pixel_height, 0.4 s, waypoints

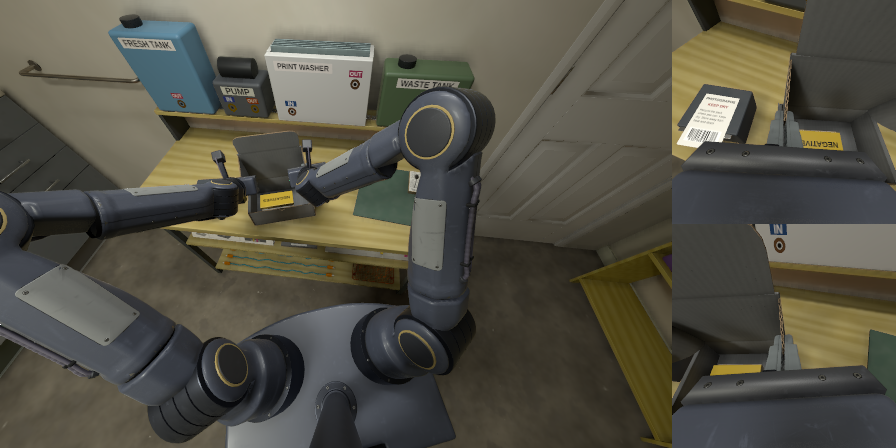R -99 513 547, -21 50 84, 97 -1 25, 2. L -291 525 498, -15 58 80, 98 1 18, 2. Base. Camera 674, 0 84 54, 100 0 0

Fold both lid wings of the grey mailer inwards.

R303167159501510503526 L245180147502490499498 B500500500
